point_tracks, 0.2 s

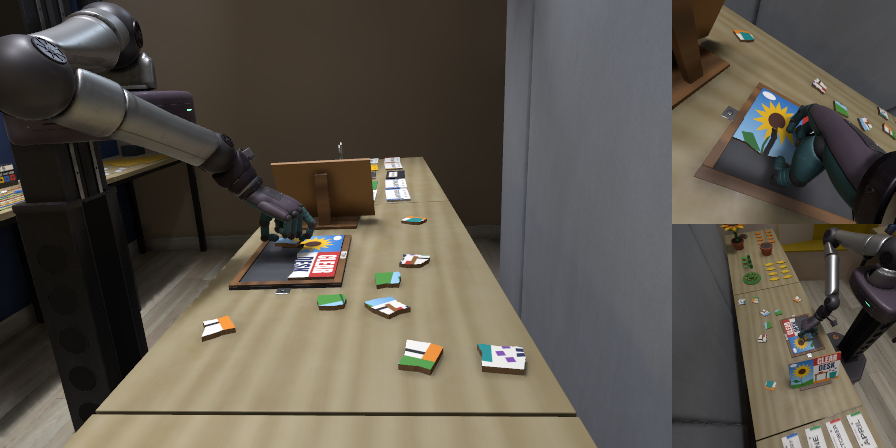R -98 40 959, 10 90 43, 99 -3 -16, 27, tips 17 19 107, 17 75 108, 6 45 63, -10 43 56, -22 42 51. Base. Camera 319, -7 -96 -27
0: (279.9, 188.7, 0.908)
1: (277.6, 242.3, 0.963)
2: (299.3, 241.8, 0.955)
3: (0.017, 0.019, 0.107)
4: (0.017, 0.075, 0.108)
5: (0.006, 0.045, 0.063)
6: (-0.010, 0.043, 0.056)
7: (-0.022, 0.042, 0.051)
base: (0.000, 0.000, 0.000)

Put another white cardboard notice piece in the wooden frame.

0: (279.6, 189.4, 0.908)
1: (280.7, 242.9, 0.961)
2: (295.2, 242.5, 0.956)
3: (0.016, 0.025, 0.105)
4: (0.018, 0.067, 0.105)
6: (-0.011, 0.043, 0.056)
7: (-0.021, 0.041, 0.052)
